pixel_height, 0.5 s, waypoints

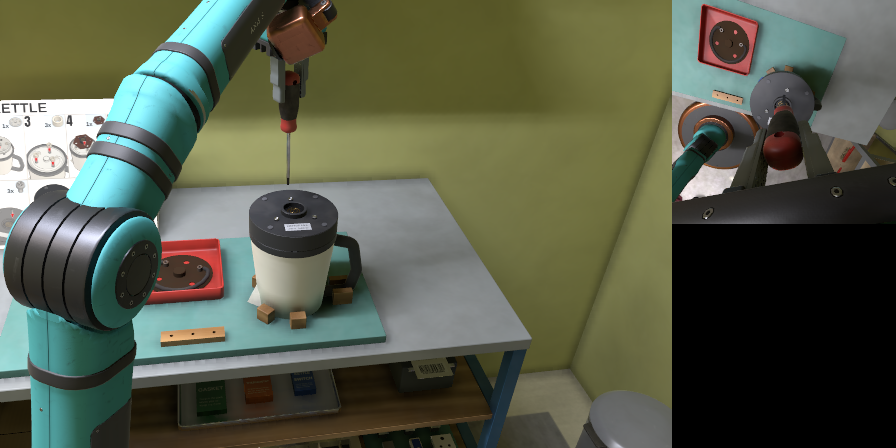R -49 390 987, 1 100 0, 75 -1 66, 31. Base. Camera 811, 4 54 84, 100 -7 0

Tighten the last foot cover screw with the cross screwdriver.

R228099421496398479491 B500500500
